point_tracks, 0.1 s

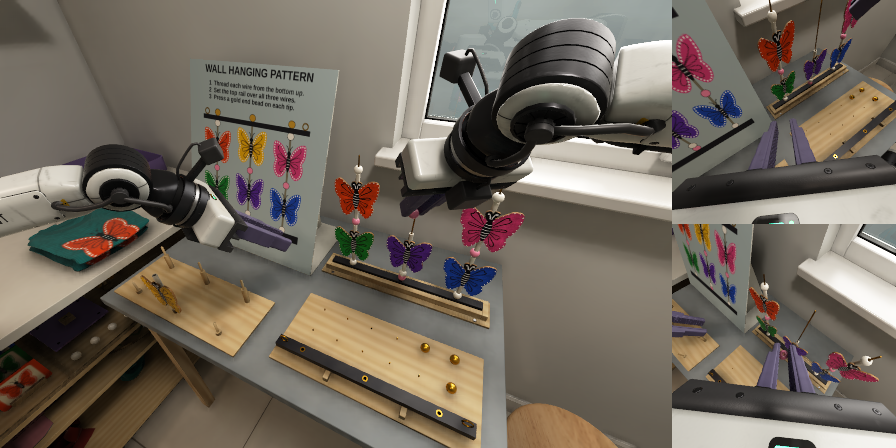R 125 -27 439, -9 26 96, 99 -9 12, 15. L -107 29 517, 56 32 77, 60 49 -64, 23. Base. Camera 1253, 0 -80 -60
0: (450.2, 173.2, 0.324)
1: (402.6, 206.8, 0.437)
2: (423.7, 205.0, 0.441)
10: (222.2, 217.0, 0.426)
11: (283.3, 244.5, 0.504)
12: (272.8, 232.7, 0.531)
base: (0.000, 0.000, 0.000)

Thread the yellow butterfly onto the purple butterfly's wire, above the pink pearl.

0: (464.8, 132.8, 0.326)
1: (414.5, 176.4, 0.439)
2: (426.0, 175.0, 0.442)
10: (191.7, 222.7, 0.426)
11: (257.2, 249.5, 0.505)
12: (248.1, 237.5, 0.532)
